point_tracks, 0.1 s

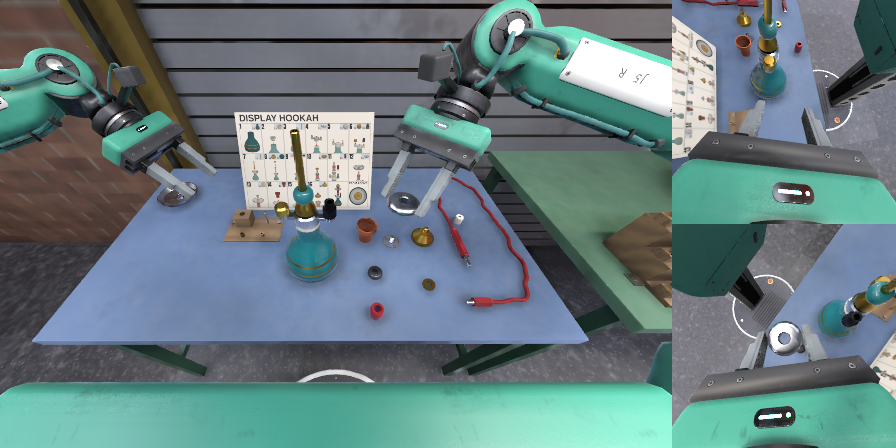R 106 -39 345, -41 85 34, -71 -53 47, 51. L -260 -82 424, 68 61 40, -26 72 -64, 56. Base. Head 0 48. Camera 543, 0 -67 -75
0: (449.3, 119.9, 0.305)
1: (424.6, 209.4, 0.329)
2: (385.4, 187.6, 0.362)
10: (130.9, 130.1, 0.375)
11: (183.5, 192.1, 0.400)
12: (209.9, 168.2, 0.448)
base: (0.000, 0.000, 0.000)
head: (0.000, 0.838)

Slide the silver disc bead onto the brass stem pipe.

0: (441.0, 77.3, 0.278)
1: (411.2, 176.6, 0.304)
2: (375.7, 158.8, 0.332)
10: (130.9, 130.1, 0.375)
11: (183.5, 192.1, 0.399)
12: (209.9, 168.2, 0.448)
